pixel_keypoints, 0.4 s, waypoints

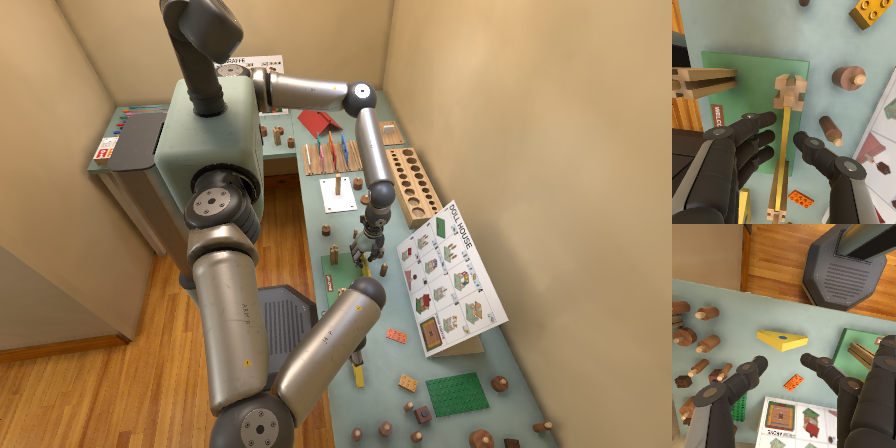R 30 320 833, -3 63 78, -41 -72 56, 37, tips 0 -28 145, 23 102 130, 0 27 147, -23 103 129. L 100 121 1107, -10 65 76, 98 -7 19, 20, tips 0 20 145, 23 -18 147, 0 -18 147, -23 -18 147. Base. Camera 1035, 2 -63 -78

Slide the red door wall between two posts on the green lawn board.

R513656500516698497506664503t500500500i500501499m500501500 L535497474534531476523532476t500499500i500500500m500499500r500500500 B500500500
